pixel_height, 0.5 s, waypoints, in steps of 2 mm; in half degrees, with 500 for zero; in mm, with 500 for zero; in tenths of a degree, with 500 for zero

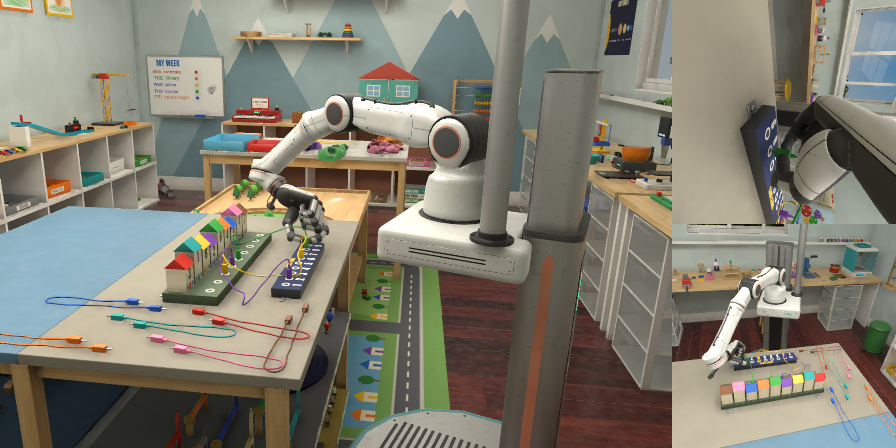R -81 528 1614, 4 63 -77, 100 -2 4, 0, tips 25 52 154, 26 81 156, 9 64 90, -14 60 81, -31 59 73. Base. Camera 1338, 0 28 96, 100 -2 0

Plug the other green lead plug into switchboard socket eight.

R305245400500500500501t505528484i506472481m500500499r499501499l500500499 B500500500
